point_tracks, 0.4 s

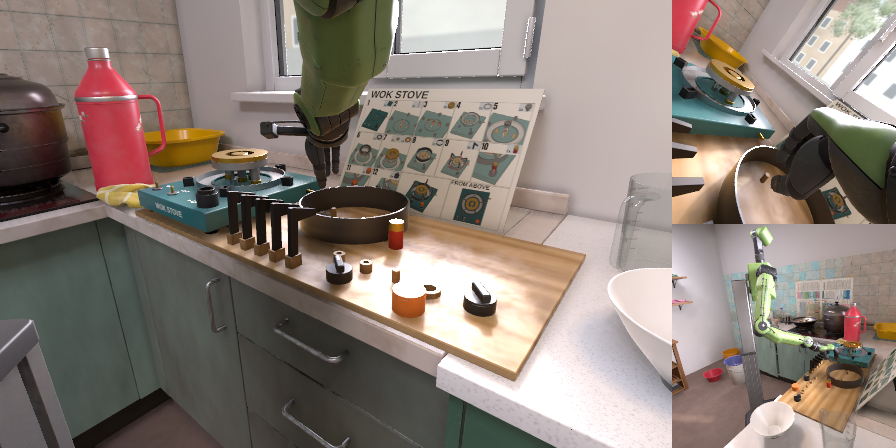R -27 -89 722, 3 72 69, -6 -69 72, 18, tips 15 30 124, 21 63 125, 4 63 126, -13 64 122. Base. Camera 1097, -2 -94 -35
0: (315.8, 114.9, 0.639)
1: (320.6, 180.6, 0.709)
2: (319.9, 168.2, 0.736)
3: (0.015, 0.030, 0.124)
4: (0.021, 0.063, 0.125)
5: (0.004, 0.063, 0.126)
6: (-0.013, 0.064, 0.122)
base: (0.000, 0.000, 0.000)

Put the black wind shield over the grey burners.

0: (345.2, 128.1, 0.611)
1: (344.7, 194.7, 0.682)
2: (342.5, 181.1, 0.709)
3: (0.015, 0.031, 0.125)
6: (-0.013, 0.065, 0.122)
